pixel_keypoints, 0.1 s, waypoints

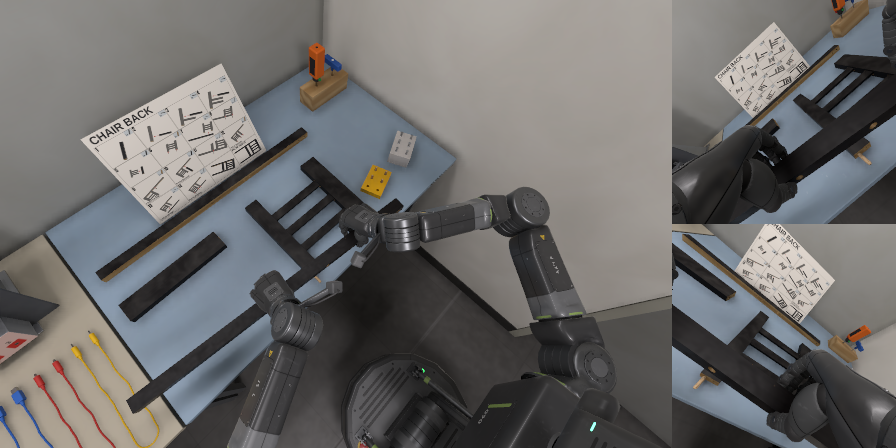R 40 29 847, -6 40 91, -67 -70 26, 26, tips 15 16 125, 22 57 126, 5 57 125, -13 56 122, -27 55 109. L -136 168 776, -8 38 92, 61 75 -25, 25, tips 14 -26 124, 21 -66 125, 4 -66 125, -13 -66 122, -28 -64 109. Base. Camera 930, 7 -42 -90

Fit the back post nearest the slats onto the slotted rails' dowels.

R519487501518521503509509499t503539488i497481492m500491496r501494497l500499499 L438585499447609501440593496t503458481i499524491m501513495r500507498l500502500 B497500500
